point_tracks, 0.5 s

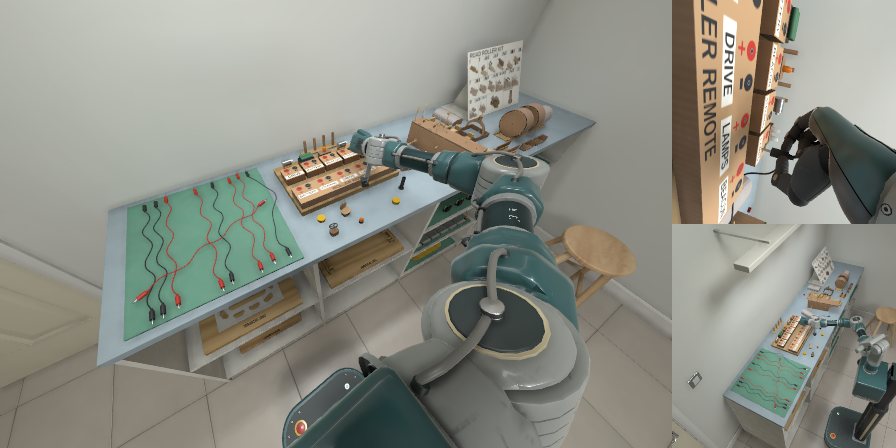R 118 -281 838, 45 -24 86, -85 -42 33, 1, tips 18 34 106, 19 56 108, 6 45 65, -10 42 57, -22 41 53. Base. Head -36 52. Camera 1397, 0 -62 -79
0: (354.2, 146.0, 0.735)
1: (368.9, 148.8, 0.835)
2: (363.9, 147.0, 0.841)
3: (0.018, 0.034, 0.106)
4: (0.019, 0.056, 0.108)
5: (0.006, 0.045, 0.065)
6: (-0.010, 0.042, 0.057)
7: (-0.022, 0.041, 0.053)
base: (0.000, 0.000, 0.000)
head: (-0.621, 0.901)

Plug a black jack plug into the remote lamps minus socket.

0: (354.4, 146.2, 0.735)
1: (369.0, 148.8, 0.834)
2: (364.1, 147.1, 0.841)
3: (0.019, 0.038, 0.104)
4: (0.020, 0.052, 0.106)
5: (0.007, 0.045, 0.065)
7: (-0.021, 0.041, 0.053)
head: (-0.622, 0.902)
